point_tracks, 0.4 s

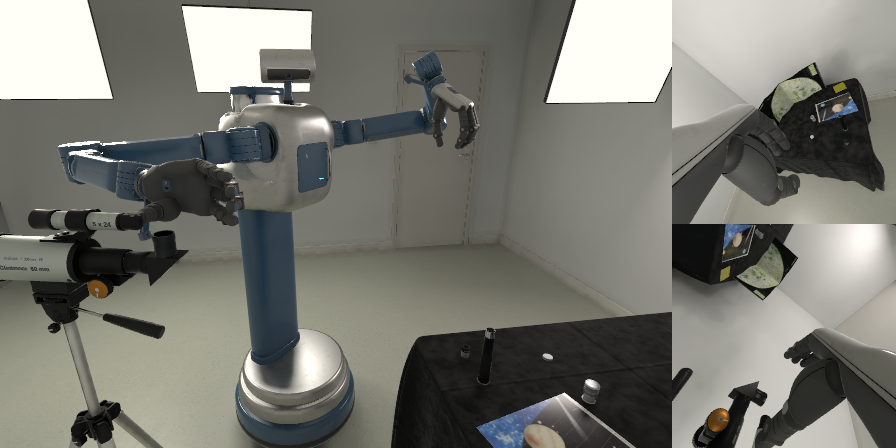R -253 -9 580, 23 30 -92, 97 -9 22, 136, tips 21 -16 175, 29 147 177, 5 149 178, -18 150 173, -39 144 148. L 387 -278 1207, 1 95 32, -67 -23 70, 50, tips 21 -31 176, 30 -102 178, 6 -102 178, -17 -102 173, -39 -106 155. Camera 765, -1 -95 -32
0: (190.6, 199.6, 0.691)
1: (127.6, 221.4, 0.563)
2: (229.7, 213.5, 0.597)
3: (0.021, -0.016, 0.175)
4: (0.029, 0.147, 0.177)
5: (0.005, 0.149, 0.178)
6: (-0.018, 0.150, 0.173)
7: (-0.039, 0.144, 0.148)
10: (452.1, 104.0, 1.169)
11: (439.8, 140.5, 1.232)
12: (458.2, 141.9, 1.183)
13: (0.021, -0.031, 0.176)
14: (0.030, -0.102, 0.178)
15: (0.006, -0.102, 0.178)
16: (-0.017, -0.102, 0.173)
17: (-0.039, -0.106, 0.155)

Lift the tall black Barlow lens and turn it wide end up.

0: (193.9, 201.2, 0.697)
1: (134.8, 224.4, 0.570)
2: (232.7, 213.6, 0.603)
3: (0.021, -0.009, 0.176)
4: (0.029, 0.141, 0.178)
5: (0.005, 0.143, 0.177)
6: (-0.018, 0.143, 0.173)
7: (-0.040, 0.137, 0.151)
10: (452.1, 104.0, 1.169)
11: (439.7, 140.5, 1.232)
12: (458.2, 141.9, 1.183)
13: (0.022, -0.032, 0.176)
15: (0.005, -0.102, 0.177)
16: (-0.018, -0.103, 0.173)
17: (-0.039, -0.105, 0.155)
